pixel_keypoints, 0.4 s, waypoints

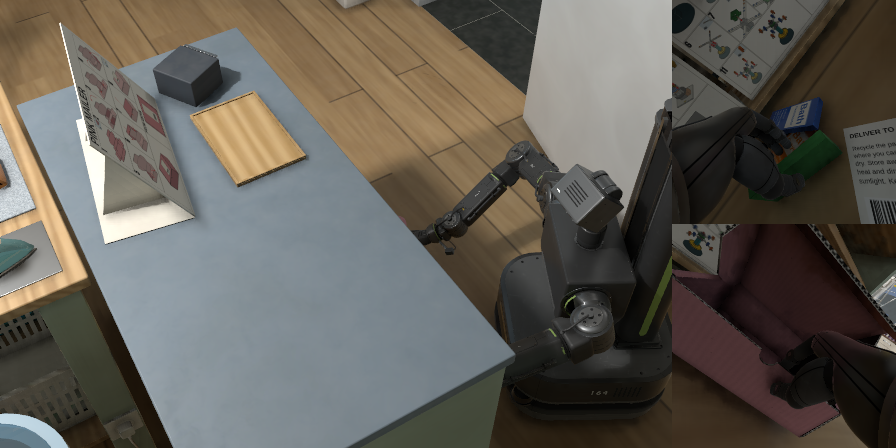R 222 105 2583, -35 65 68, -94 -20 -29, 0, tips 13 34 104, 21 44 105, 5 44 105, -8 36 47, -18 35 42. L 259 424 2335, 5 67 74, 97 -20 11, 32, tips 13 -17 104, 18 -61 105, 3 -62 105, -11 -62 103, -23 -64 92. Base. Camera 2089, -5 -66 -75

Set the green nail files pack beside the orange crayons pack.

R582511500570548500564546500t506527486i495485492m499484490r500500500l500500500 L588683503596713503577719503t500501500i500499500m500500499r500500500l500500500 B500500500
